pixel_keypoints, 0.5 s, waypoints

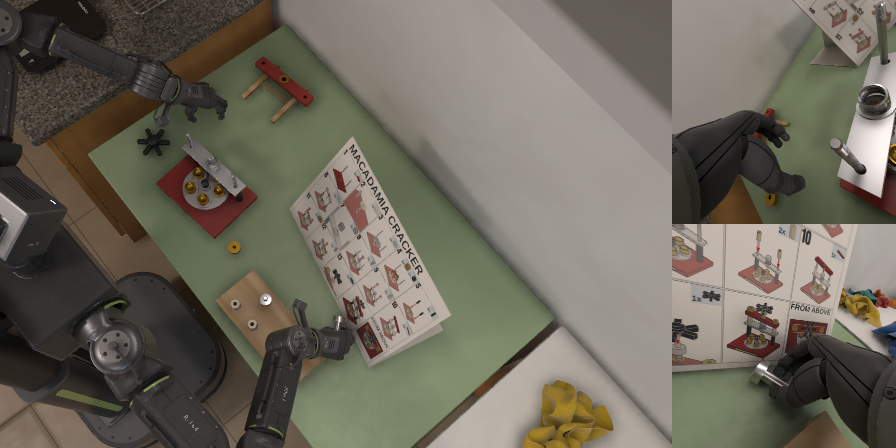R 4 244 1541, 1 -1 100, 98 18 -1, 11, tips 13 26 104, 20 50 105, 5 50 105, -8 34 50, -18 33 45. L -302 -251 1591, -4 33 94, -97 21 -12, 48, tips 12 -9 105, 20 -70 106, 5 -69 105, -8 -33 55, -18 -33 50. Base. Camera 1550, 4 -33 -94

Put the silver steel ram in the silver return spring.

R499666486492651487500652488t502517494i499492497m499490495r500501498l500501498 L363299500354343500386334500t500504500i500497500m500496500r500500500l500500499 B500500500
